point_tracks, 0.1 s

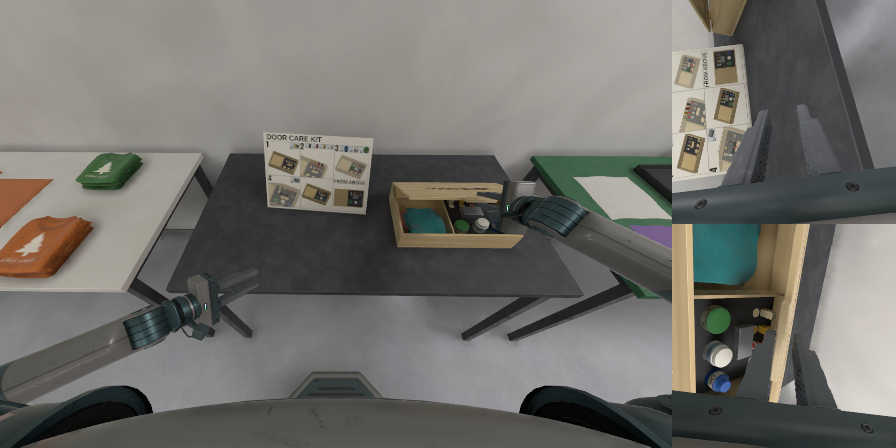R 448 -75 733, 1 -24 97, 1 -97 -24, 20. L -246 161 705, 57 -20 80, -7 95 29, 31. Base. Head 0 52. Camera 769, 0 -62 -79
0: (507.9, 205.0, 0.616)
1: (479.9, 204.9, 0.738)
2: (481.9, 191.8, 0.728)
10: (211.9, 295.8, 0.609)
11: (252.0, 285.1, 0.712)
12: (251.4, 269.9, 0.698)
base: (0.000, 0.000, 0.000)
head: (0.000, 0.906)

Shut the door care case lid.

0: (504.1, 218.6, 0.629)
1: (477.3, 215.0, 0.750)
2: (479.5, 202.4, 0.739)
10: (211.8, 295.8, 0.610)
11: (251.9, 285.2, 0.713)
12: (251.3, 270.0, 0.698)
